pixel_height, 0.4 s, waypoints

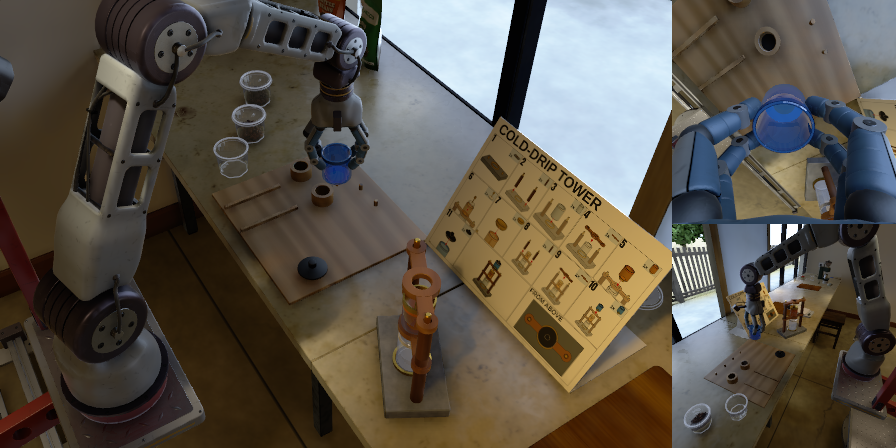R -2 891 1060, 0 100 1, 100 0 2, 41, tips 18 -29 146, 18 28 146, -18 28 146, -18 -28 146. Base. Camera 1089, 0 71 70, 100 0 0

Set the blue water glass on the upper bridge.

R364168276499500500485t500515495i500478493m500478493r500521493 B500500500
